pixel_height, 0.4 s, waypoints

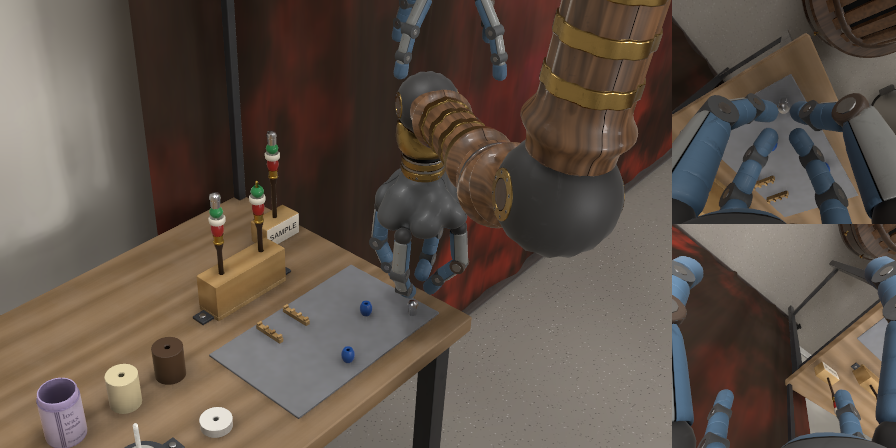R 186 574 1402, 0 100 0, -73 0 -68, 195, tips 0 -110 179, 109 0 179, 0 109 179, -109 0 179. L 120 787 1057, 0 100 0, 89 0 -46, 26, tips 0 23 178, 22 0 179, 0 -23 179, -22 -1 179. Camera 852, 0 55 84, 100 0 0

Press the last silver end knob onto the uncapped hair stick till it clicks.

R446049278500500500500 L412299024500500500501t500500500i500500500m500500500r500500500
